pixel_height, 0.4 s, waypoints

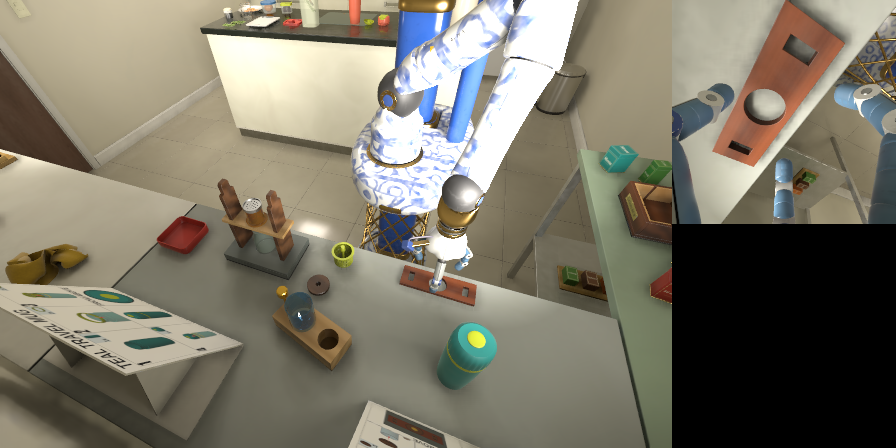R 215 635 425, 0 100 0, 36 0 93, 93, tips 0 -54 147, 47 28 147, -48 28 147. Base. Camera 679, -4 73 68, 100 5 0

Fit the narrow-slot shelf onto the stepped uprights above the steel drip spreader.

R435277013500501501501t500500500i500500500m501500500 B500500500
